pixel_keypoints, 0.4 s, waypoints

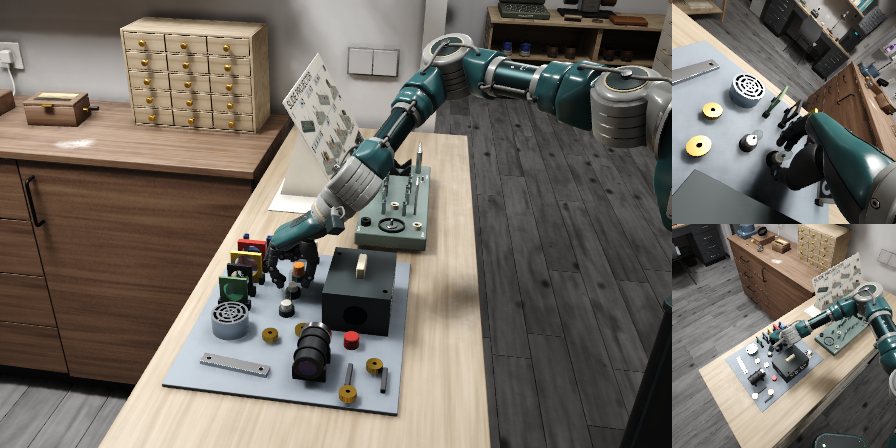R -78 102 1149, -2 88 48, -99 -9 11, 29, tips 15 25 125, 24 68 126, 6 69 125, -10 40 66, -21 39 60. Base. Camera 695, 2 -87 -49

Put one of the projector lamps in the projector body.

R456500503467588503444585503t500500500i500500500m500500500r500500500l500500500
